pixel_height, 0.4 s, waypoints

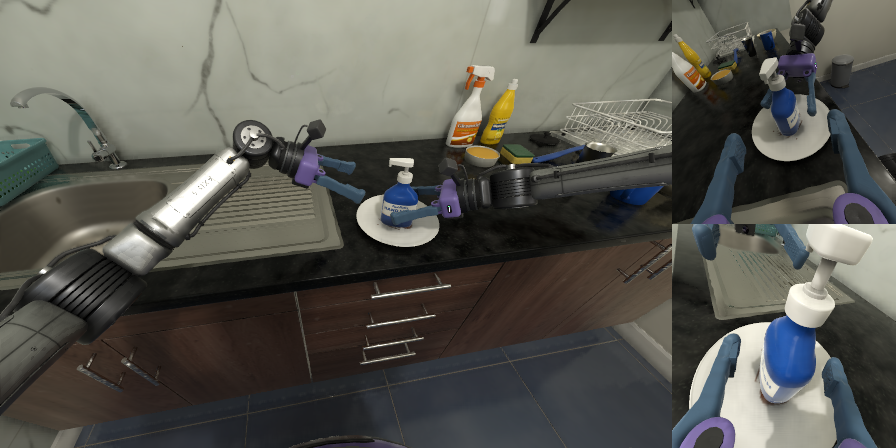R 157 340 464, -82 44 37, 42 0 91, 100. L 36 272 455, 91 41 9, 10 0 -100, 100. Camera 403, 0 65 76, 100 0 0

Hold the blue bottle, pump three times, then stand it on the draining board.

R429197095496506496460 L358183120500500499500
